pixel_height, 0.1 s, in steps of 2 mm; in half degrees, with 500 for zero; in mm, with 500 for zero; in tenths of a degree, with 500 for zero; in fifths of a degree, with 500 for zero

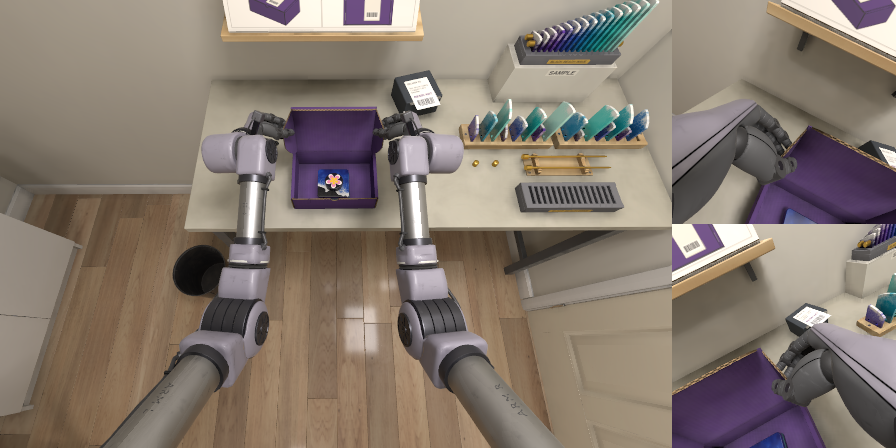R 110 628 496, -71 61 34, 56 20 81, 11, tips 17 36 124, 22 64 126, 5 60 125, -12 56 120, -30 55 109. L -123 628 497, 71 62 34, 56 -19 -81, 10, tips 16 -33 124, 22 -60 125, 5 -57 126, -12 -57 120, -29 -51 108. Base. Head 0 69. Camera 1661, 0 93 36, 100 0 0

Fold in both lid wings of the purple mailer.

R375130517500491502521t499485500i501508498m500511499r499510501l497513501 L290130517499509497523t499513500i501488499m500484498r499489501l496484501 B500500500
